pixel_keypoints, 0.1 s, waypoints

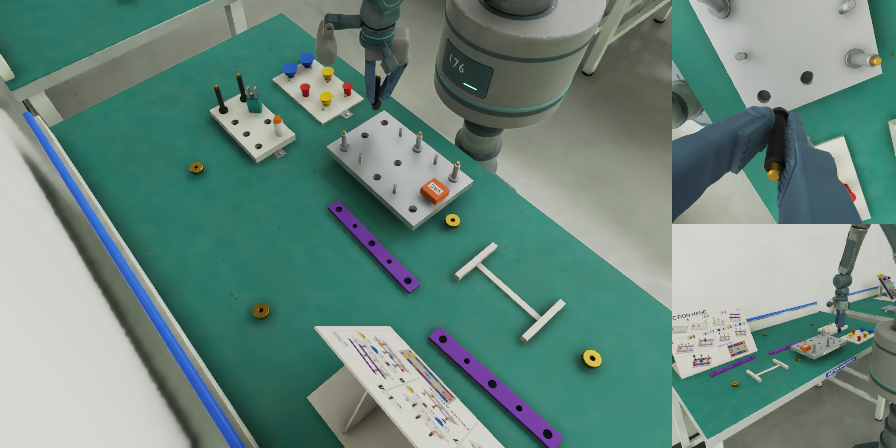R 82 -279 1010, 2 54 84, -100 0 3, 10. Base. Camera 1652, -3 -54 -84

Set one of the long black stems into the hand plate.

R546236501548307501538307501 B500499500
